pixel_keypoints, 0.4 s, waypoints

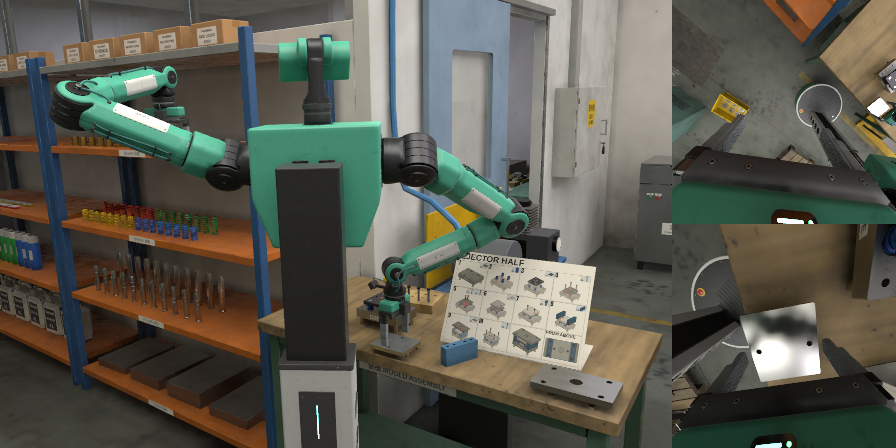R 183 342 1769, 4 98 22, 61 -19 77, 110. L -519 -238 1777, 4 98 21, 99 -2 -11, 110. Base. Camera 773, -4 -98 -22

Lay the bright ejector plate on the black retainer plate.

R557620503 L329325500 B500500500
